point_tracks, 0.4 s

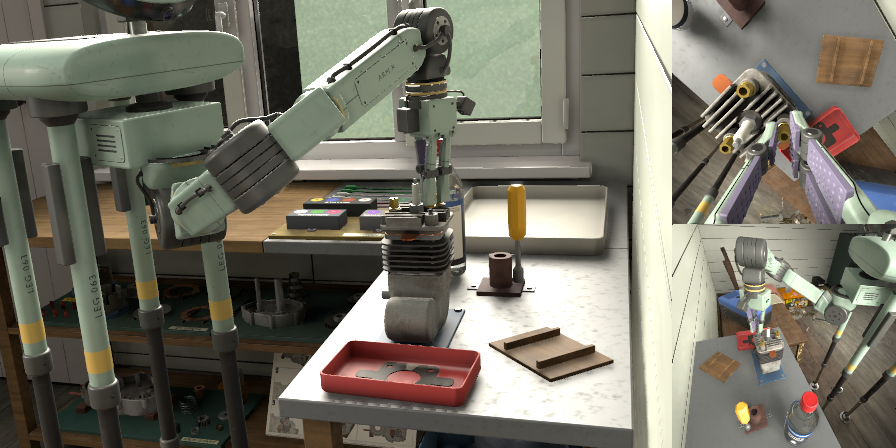R 151 -51 1274, 8 96 26, 48 19 -86, 12. Base. Camera 536, -8 -96 -26
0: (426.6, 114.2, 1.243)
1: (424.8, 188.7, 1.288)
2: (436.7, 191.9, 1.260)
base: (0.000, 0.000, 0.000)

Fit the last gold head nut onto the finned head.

0: (426.5, 116.7, 1.242)
1: (425.4, 191.4, 1.285)
2: (435.9, 194.3, 1.260)
